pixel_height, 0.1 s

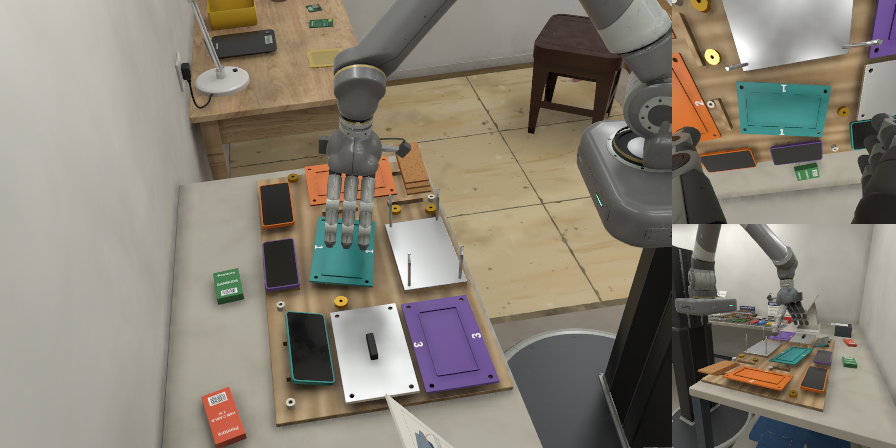R -30 828 1027, -11 99 -2, -7 -2 -100, 152, tips 0 -116 159, 30 114 162, 0 114 162, -30 114 162. Base. Camera 966, -4 65 76, 100 7 0

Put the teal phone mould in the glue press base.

R347217109499500501500t500499500i500501500m500501500r500501500 B500500500
